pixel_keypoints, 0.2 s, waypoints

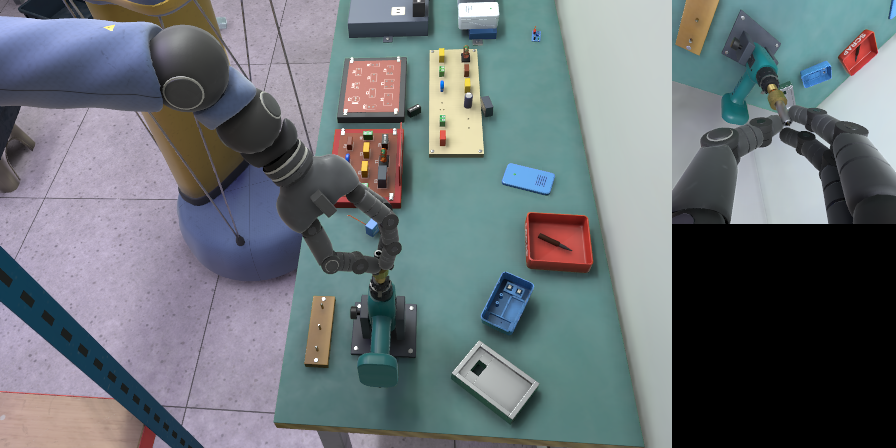R 57 45 815, 60 63 49, 75 -66 -7, 0, tips 0 -12 176, 15 14 178, -15 5 175. Base. Camera 1712, -10 -59 -80

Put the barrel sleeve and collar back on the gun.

R489473515534563514545549514t500506497i500490496m500500500 B500500500
